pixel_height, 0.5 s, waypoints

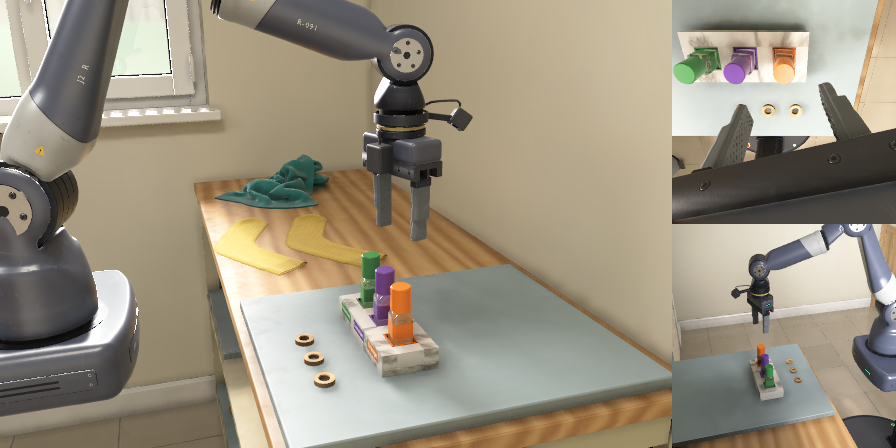R 82 270 827, 1 100 0, 54 0 -84, 65. Base. Camera 497, -1 31 95, 100 2 0

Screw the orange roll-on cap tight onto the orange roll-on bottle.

R400218235500500500500 B500500500
